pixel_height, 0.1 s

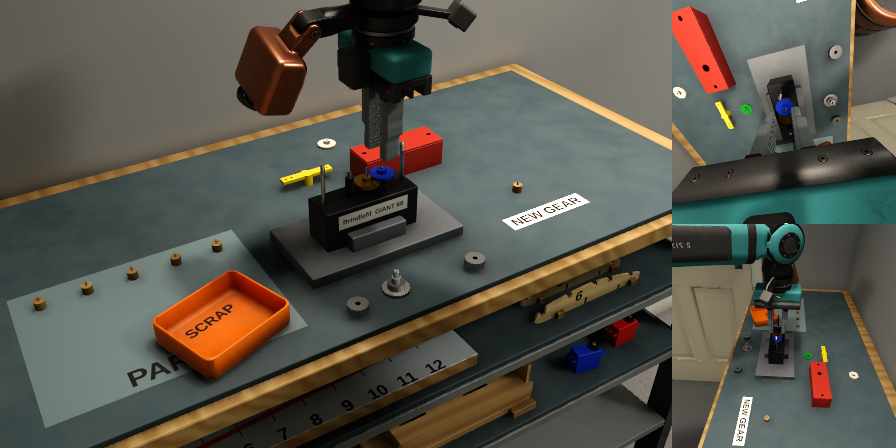R 42 389 729, 0 100 0, 49 0 -87, 22. Camera 520, -1 56 83, 100 2 0

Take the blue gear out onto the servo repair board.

R381144127
